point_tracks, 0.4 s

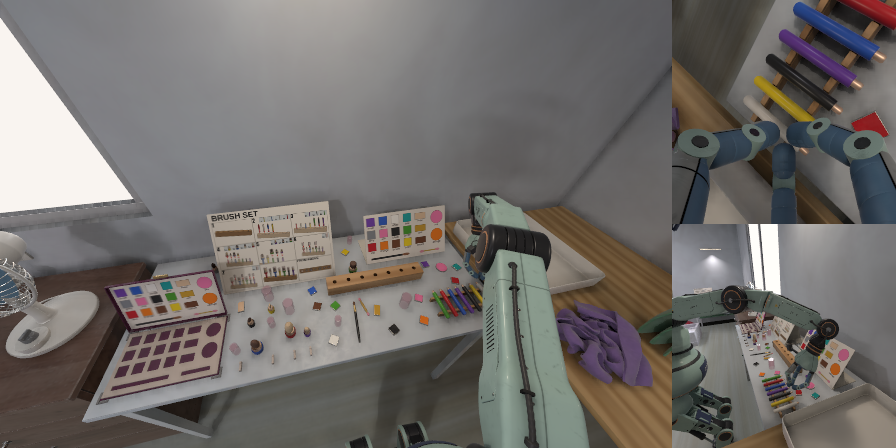R 504 179 783, 7 98 16, -19 -15 97, 7, tips 0 -12 144, 10 5 144, -10 5 144. Base. Camera 730, 0 -75 -67
0: (480.1, 241.0, 0.764)
1: (482.2, 275.7, 0.770)
2: (475.9, 272.9, 0.796)
3: (0.000, -0.012, 0.144)
4: (0.010, 0.005, 0.144)
5: (-0.010, 0.005, 0.144)
base: (0.000, 0.000, 0.000)

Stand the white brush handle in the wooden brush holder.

0: (479.9, 246.2, 0.788)
1: (484.0, 280.1, 0.791)
2: (476.0, 276.2, 0.826)
3: (0.000, -0.016, 0.147)
4: (0.014, 0.009, 0.147)
5: (-0.014, 0.009, 0.147)
